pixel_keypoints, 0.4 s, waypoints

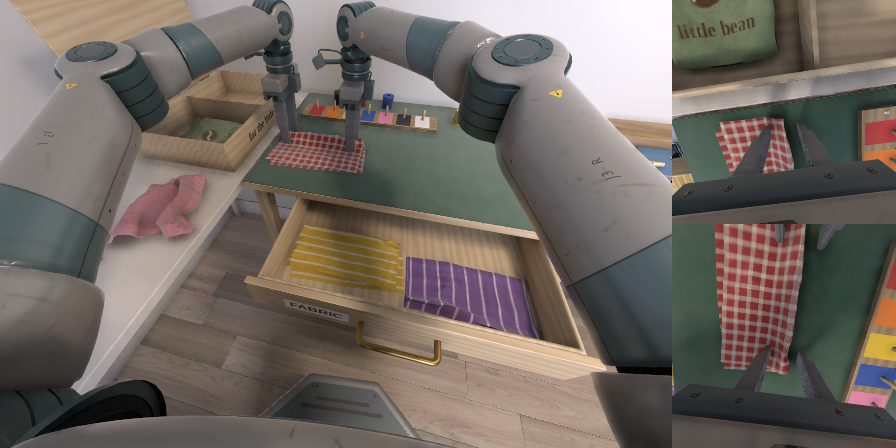R 45 -232 689, 0 65 76, 24 -74 63, 49. L -135 -265 717, 0 65 76, 24 -74 63, 49. Base. Camera 1193, 0 -65 -76

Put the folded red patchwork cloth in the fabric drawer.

R517313508512390503517368511 L447303507 B500500500
